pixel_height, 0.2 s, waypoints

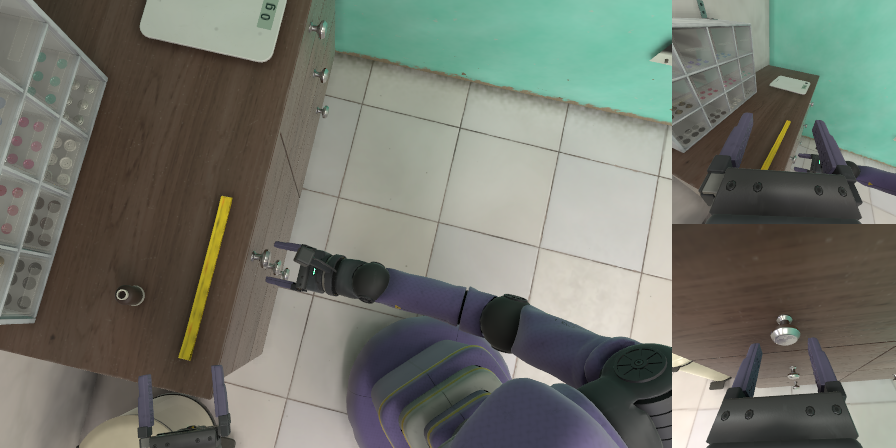R -97 1028 82, -90 39 21, 23 0 97, 52. L -167 668 -77, -13 7 99, 99 5 13, 68. Camera 1098, 0 99 15, 100 0 0

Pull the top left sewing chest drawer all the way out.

R266259067500500500500 L181380430500500500500
